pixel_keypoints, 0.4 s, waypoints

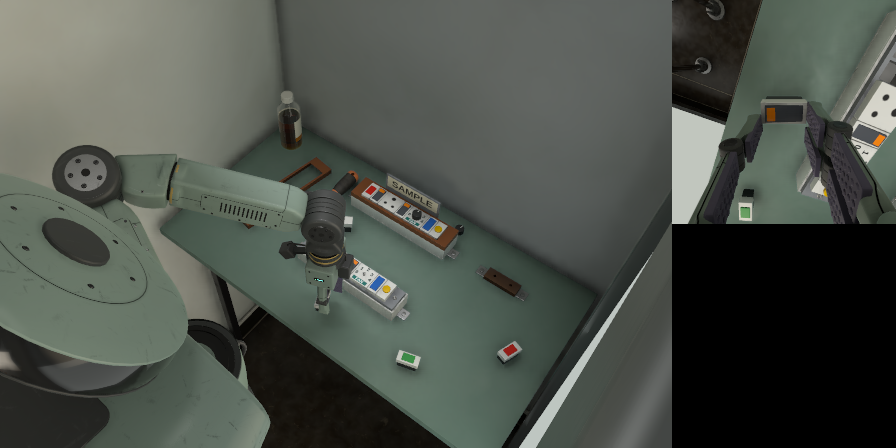R -15 137 1213, 2 60 80, 28 -77 57, 41. Base. Camera 1130, -1 -60 -80

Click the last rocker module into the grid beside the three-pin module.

R488525489480591495500568484 B500500500
